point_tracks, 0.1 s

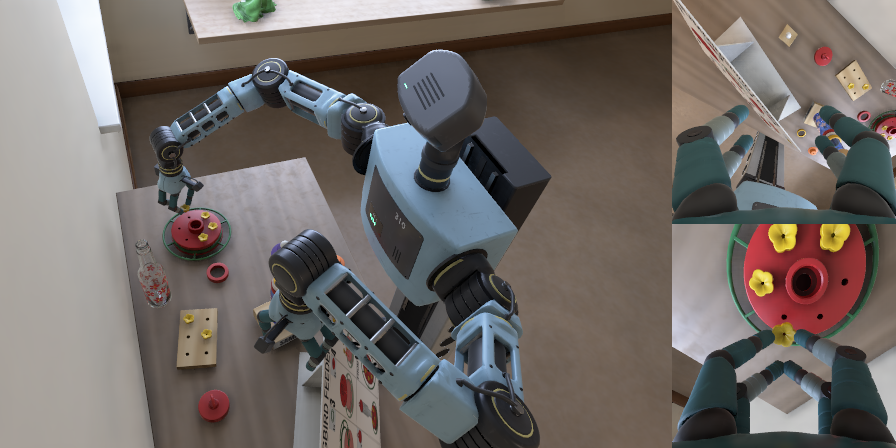R -439 -57 1400, -11 63 77, -42 68 -61, 18, tips 19 -17 131, 19 18 131, -19 5 127, -19 -6 127. L -64 188 815, -10 63 77, -81 -50 30, 72, tips 19 44 131, 19 -44 131, -19 -44 131, -19 44 131. Base. Camera 1162, 10 -63 -77
0: (171.5, 172.2, 1.308)
1: (181.9, 198.2, 1.412)
2: (173.5, 207.1, 1.388)
3: (0.019, -0.017, 0.131)
4: (0.019, 0.018, 0.131)
5: (-0.019, 0.005, 0.127)
6: (-0.019, -0.006, 0.127)
10: (298.8, 301.4, 0.723)
11: (273.6, 322.9, 0.829)
12: (318.0, 355.2, 0.802)
13: (0.019, 0.044, 0.131)
14: (0.019, -0.044, 0.131)
15: (-0.019, -0.044, 0.131)
16: (-0.019, 0.044, 0.131)
base: (0.000, 0.000, 0.000)

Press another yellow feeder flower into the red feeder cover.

0: (172.9, 173.9, 1.310)
1: (181.6, 201.4, 1.409)
2: (176.5, 206.9, 1.395)
3: (0.019, -0.003, 0.126)
4: (0.018, -0.005, 0.121)
5: (-0.019, -0.004, 0.122)
6: (-0.019, 0.003, 0.122)
13: (0.018, 0.044, 0.131)
